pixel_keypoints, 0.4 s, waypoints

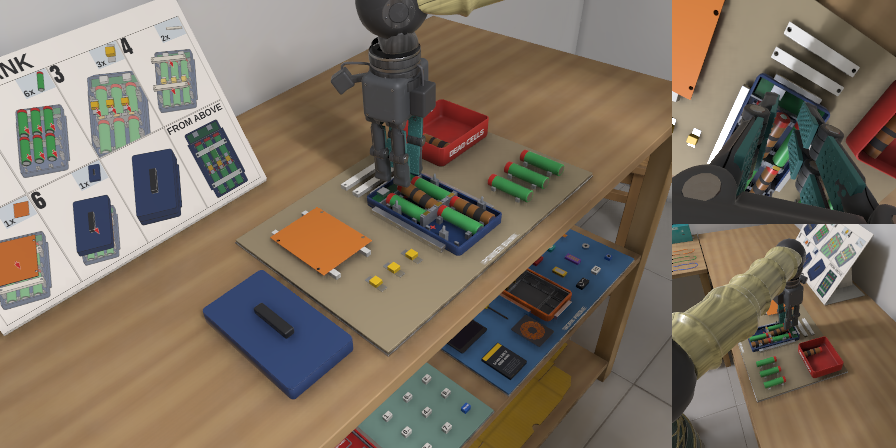R 87 -82 853, 9 76 64, 56 -57 60, 22. Camera 556, -9 -76 -64

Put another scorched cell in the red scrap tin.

R558298509552422512569404504
